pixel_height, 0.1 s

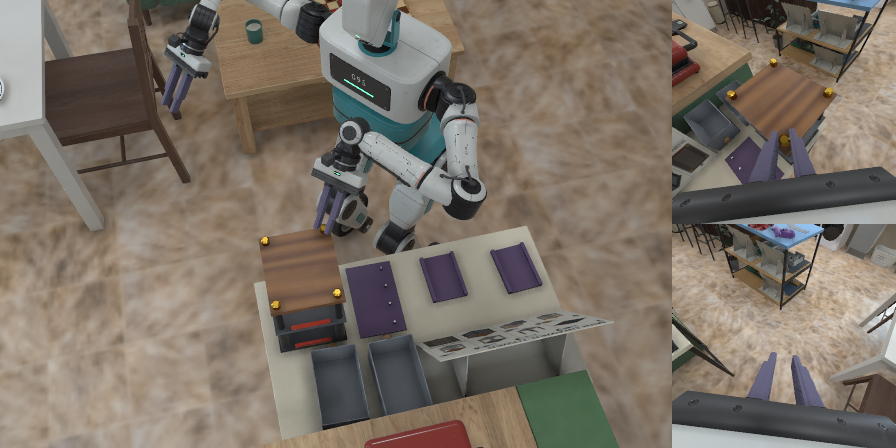R -501 1496 1301, -45 77 -45, -71 0 71, 28. L -77 1532 923, -32 77 -55, -86 0 50, 20. Base. Camera 1819, -3 85 52, 100 3 0

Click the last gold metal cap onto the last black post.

R169103323 L322226283500500500480 B500500500
